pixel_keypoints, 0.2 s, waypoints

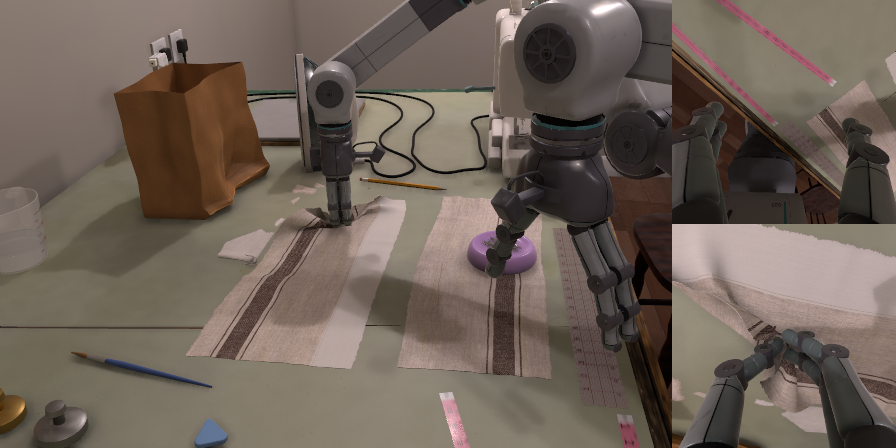R 9 -15 1243, 7 90 44, -2 44 -90, 0, tips 0 -9 147, 12 6 148, -12 6 147. L 206 67 653, 7 90 44, -55 -34 77, 126, tips 0 75 145, 12 -74 147, -12 -74 147. Camera 564, -6 -89 -44

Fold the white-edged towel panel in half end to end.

R506405472511496473510504473t500517492i500487494m500489495 L724431500659561500780656500
